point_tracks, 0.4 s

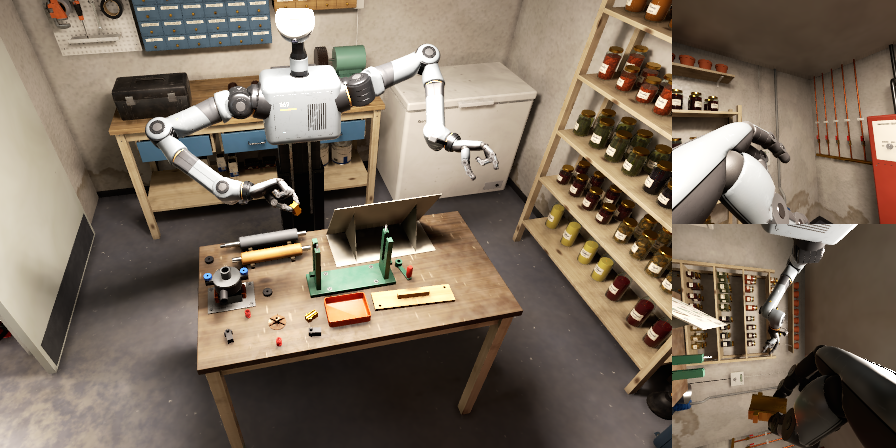R -141 -63 1425, 76 64 -11, 65 -76 5, 4, tips 17 32 123, 25 60 125, 6 45 63, -14 43 56. L 481 -173 1433, 33 93 -18, -81 37 45, 40, tips 17 -8 123, 27 -85 125, 6 -44 75, -13 -40 67. Base. Camera 1288, 1 -75 -66
0: (263.8, 180.1, 1.439)
1: (288.9, 206.4, 1.425)
2: (293.8, 200.7, 1.426)
3: (0.017, 0.032, 0.123)
4: (0.025, 0.060, 0.125)
5: (0.006, 0.045, 0.063)
6: (-0.014, 0.043, 0.056)
10: (469.1, 136.7, 1.455)
11: (474.3, 173.6, 1.447)
12: (492.2, 165.7, 1.420)
13: (0.017, -0.008, 0.123)
14: (0.027, -0.085, 0.125)
15: (0.006, -0.044, 0.075)
16: (-0.013, -0.040, 0.067)
base: (0.000, 0.000, 0.000)

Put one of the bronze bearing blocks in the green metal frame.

0: (269.5, 178.5, 1.436)
1: (292.2, 207.6, 1.432)
2: (296.1, 203.6, 1.425)
3: (0.024, 0.060, 0.112)
4: (0.023, 0.033, 0.111)
5: (0.006, 0.045, 0.064)
6: (-0.013, 0.043, 0.056)
10: (469.2, 136.6, 1.454)
11: (474.3, 173.6, 1.447)
12: (492.3, 165.7, 1.420)
16: (-0.013, -0.040, 0.066)
